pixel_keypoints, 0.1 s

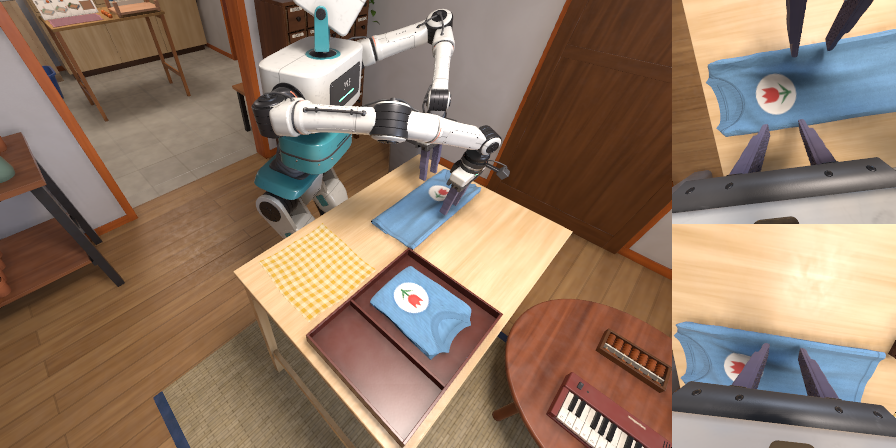R 376 -61 1026, -9 63 77, -72 50 -48, 54. L 333 -184 1116, 8 75 65, -74 48 -47, 54. Base. Camera 1504, 1 -70 -72

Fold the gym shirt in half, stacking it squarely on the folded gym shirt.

R626432503618465502606480502 L591384499581436498593422499 B500500500
